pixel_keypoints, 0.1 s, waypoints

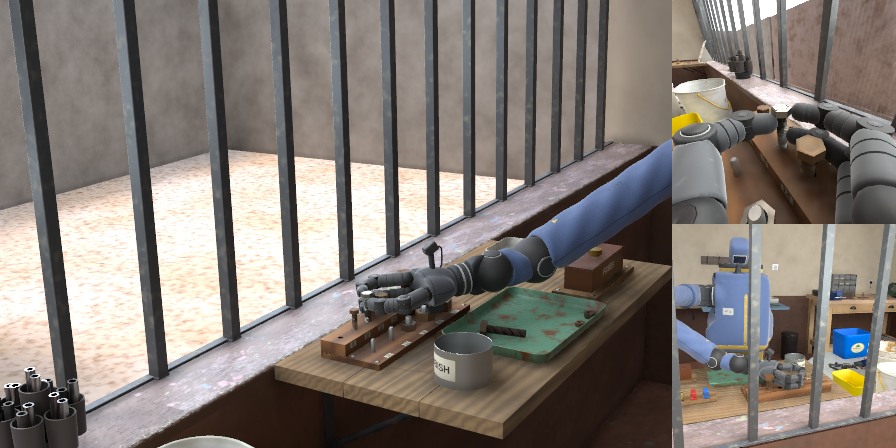R 50 142 1777, -93 20 -31, -34 -15 93, 11, tips 0 -19 159, 15 17 161, -15 14 160. Base. Camera 684, -4 -96 -27

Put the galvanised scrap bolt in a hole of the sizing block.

R586593500532619497522611503t500493500i500507499m500509500 B500500500
